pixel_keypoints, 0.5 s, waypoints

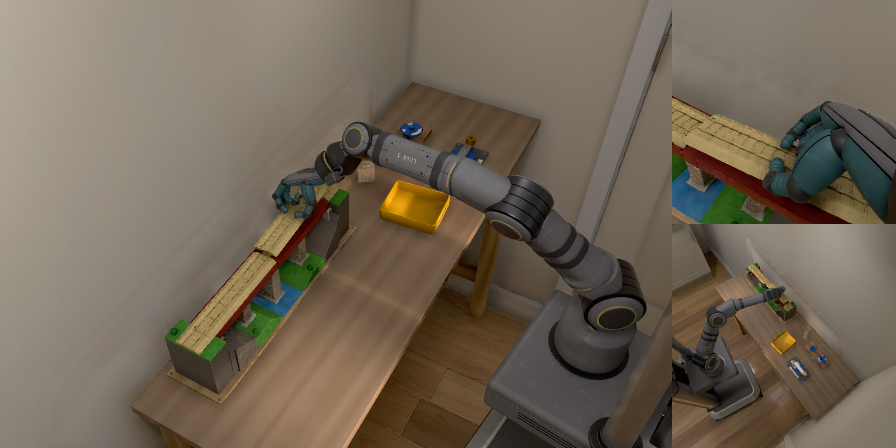R -90 -16 1359, -23 91 35, -87 -36 35, 7, tips 14 24 91, 15 52 92, 6 37 58. Base. Camera 1095, -2 -70 -71

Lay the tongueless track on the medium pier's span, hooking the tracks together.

R467407506458494506449489504t500502499i500497498m500500501 B499501500
